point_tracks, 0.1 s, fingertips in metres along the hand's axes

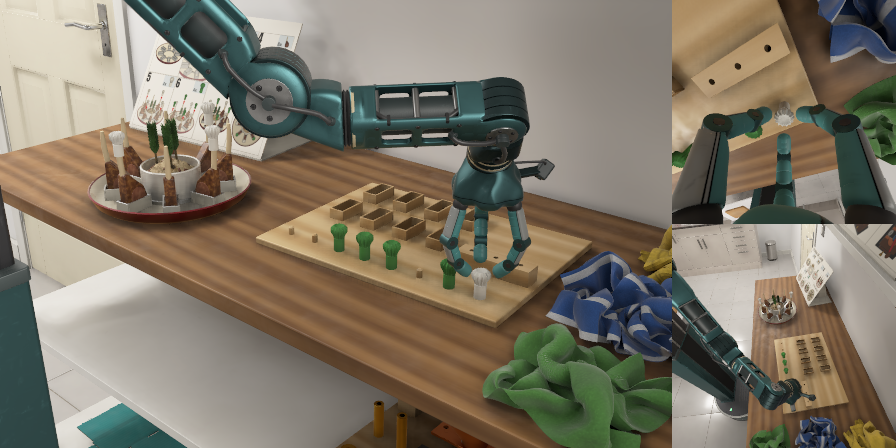R 199 51 1097, 1 91 41, -10 41 -91, 34, tips 0 -25 152, 22 13 153, -22 13 153. Base. Camera 1415, -1 -92 -40
0: (486.6, 178.4, 1.048)
1: (479.5, 252.0, 1.122)
2: (482.2, 269.9, 1.073)
3 thumb: (0.000, -0.025, 0.152)
4 index: (0.022, 0.013, 0.153)
5 middle: (-0.022, 0.013, 0.153)
base: (0.000, 0.000, 0.000)

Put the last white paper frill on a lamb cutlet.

0: (486.0, 186.5, 1.052)
1: (479.4, 260.3, 1.123)
2: (481.5, 276.1, 1.081)
3 thumb: (0.000, -0.021, 0.152)
4 index: (0.017, 0.010, 0.153)
5 middle: (-0.018, 0.010, 0.153)
